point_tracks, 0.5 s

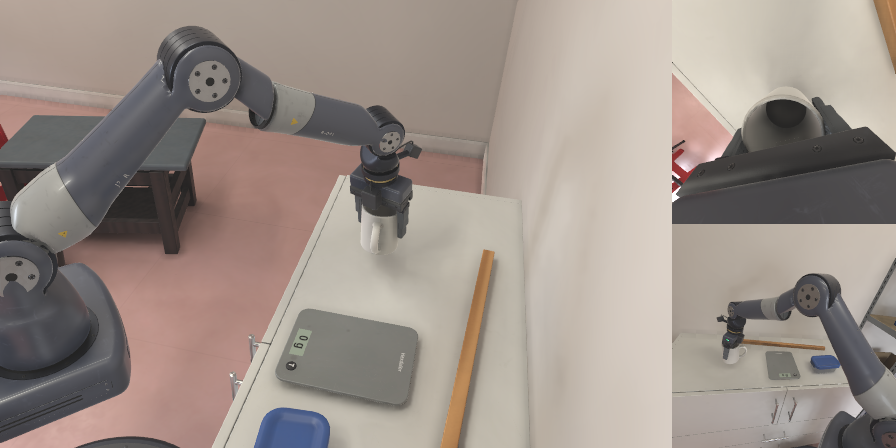R 92 -2 1144, 7 71 70, 83 34 -44, 79. Camera 764, 2 -81 -58
0: (379.7, 176.0, 1.060)
1: (359.7, 213.9, 1.165)
2: (402.8, 230.8, 1.122)

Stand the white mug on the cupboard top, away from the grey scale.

0: (385.3, 154.8, 1.162)
1: (368.6, 192.0, 1.265)
2: (404.3, 205.2, 1.227)
